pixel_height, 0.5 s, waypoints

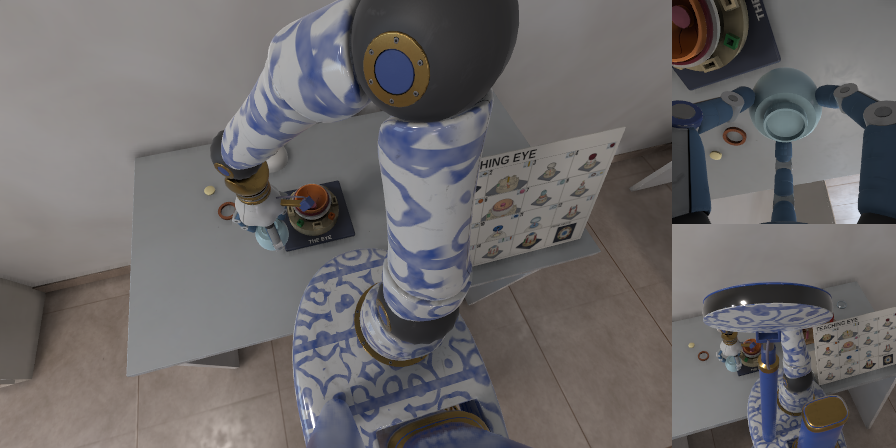R -143 609 287, 0 100 -1, -55 -1 -84, 60, tips 0 -37 146, 34 19 146, -33 19 146. Base. Head -15 64. Camera 762, 0 90 44, 100 0 0

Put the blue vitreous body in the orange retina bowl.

R305184162501500499485t500513497i483490495m517490495 E500500
